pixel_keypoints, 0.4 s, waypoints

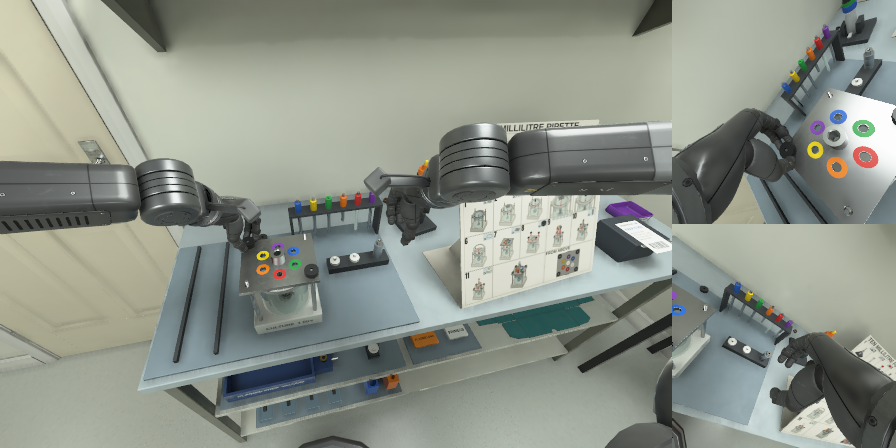R 122 8 502, -1 73 68, -13 -68 72, 40, tips 15 19 124, 24 74 125, 7 74 125, -10 40 66, -21 39 60. L -186 36 555, -1 74 68, -21 66 -72, 17, tips 15 -31 124, 24 -64 126, 5 -62 124, -10 -43 56, -22 -42 51. Base. Head -13 41. Camera 1402, 1 -73 -68

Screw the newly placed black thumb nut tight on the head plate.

R577424499569524495558488503t500500500i500500500m500500500r500500500l500500500 L397455497407528513415520485t503468486i497521492m500512494r500499500l501500500 B500500500 E501500
